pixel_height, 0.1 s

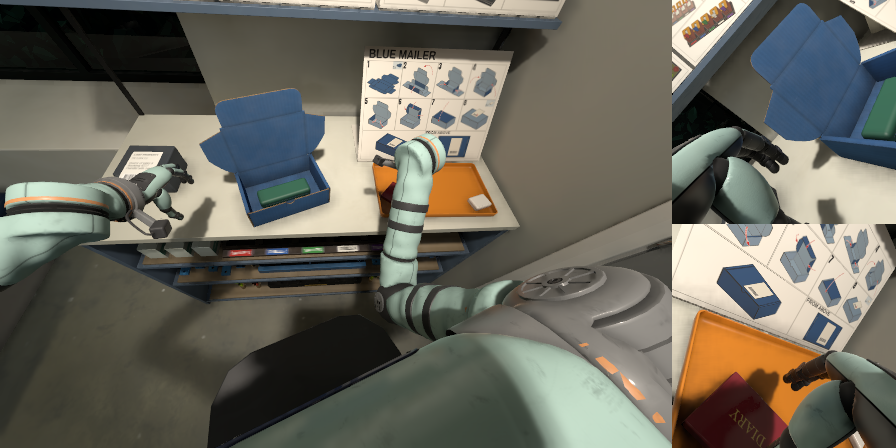R 223 469 405, 0 100 0, 61 0 79, 81, tips 13 -10 104, 17 87 105, 4 89 105. L -290 384 280, 0 97 25, -2 25 -97, 66, tips 13 0 104, 18 -78 105, 4 -79 105. Base. Camera 530, 5 86 51, 100 -6 0

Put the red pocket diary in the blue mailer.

R403192031500500501500t500500500i500502499m500500500 L182196147500500500500t500500500i500500500m500500500 B500500500
